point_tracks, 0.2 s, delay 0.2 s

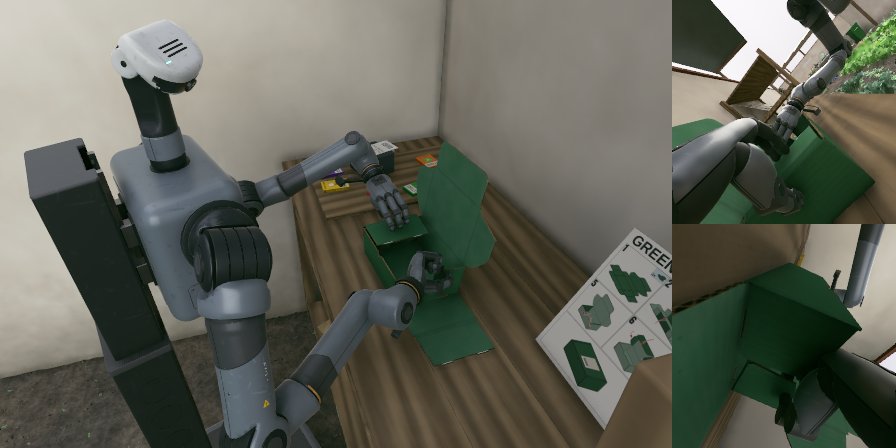R 262 111 1071, 94 -2 34, -27 -66 70, 0, tips 17 36 108, 24 50 109, 6 45 64, -14 43 56. L 146 0 1219, 37 92 11, -14 -6 99, 53, tips 17 -12 124, 27 -81 125, 6 -81 125, -16 -81 121. Base. Camera 1613, -6 -82 -57
0: (401.9, 273.6, 1.029)
1: (449.6, 273.7, 1.064)
2: (445.9, 267.4, 1.078)
3: (0.017, 0.036, 0.108)
4: (0.024, 0.050, 0.109)
5: (0.006, 0.045, 0.064)
6: (-0.014, 0.043, 0.056)
10: (373.9, 180.9, 1.206)
11: (386.7, 222.3, 1.255)
12: (393.9, 223.9, 1.183)
13: (0.017, -0.012, 0.124)
14: (0.027, -0.081, 0.125)
15: (0.006, -0.081, 0.125)
16: (-0.016, -0.081, 0.121)
base: (0.000, 0.000, 0.000)

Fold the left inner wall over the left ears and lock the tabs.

0: (401.2, 278.1, 1.035)
1: (449.3, 277.0, 1.067)
2: (445.5, 270.7, 1.081)
3: (0.021, 0.055, 0.096)
4: (0.023, 0.032, 0.094)
5: (0.006, 0.045, 0.063)
6: (-0.013, 0.043, 0.056)
10: (370.7, 194.7, 1.172)
11: (391.2, 221.9, 1.256)
12: (399.8, 232.7, 1.191)
13: (0.017, -0.013, 0.124)
